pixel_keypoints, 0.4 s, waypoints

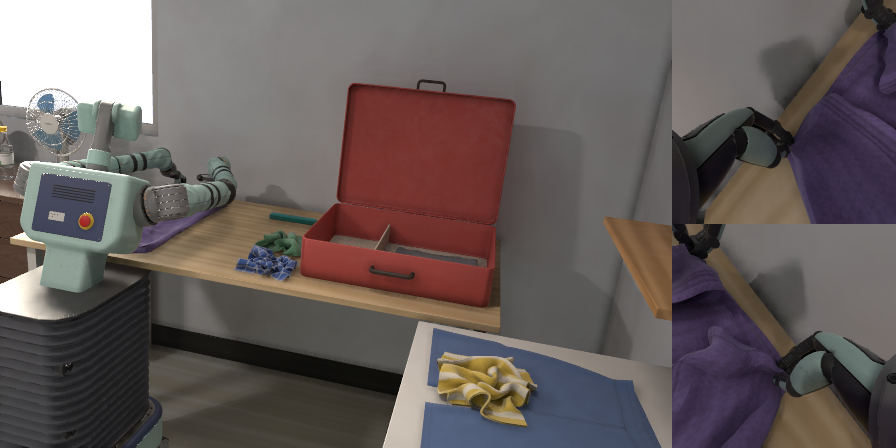R -463 -90 2524, -7 93 36, 11 -35 93, 1, tips 10 34 103, 16 47 105, 3 50 105. L -651 -124 2575, -7 93 36, -38 31 -87, 0, tips 12 -46 99, 20 -44 104, 4 -44 103. Base. Camera 748, 8 -95 -31

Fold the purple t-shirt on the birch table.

R385418491385461493386459489t506525487i500484492m501490496 L341406490340448491343446491t504487492i496514492m501505498 B500500500
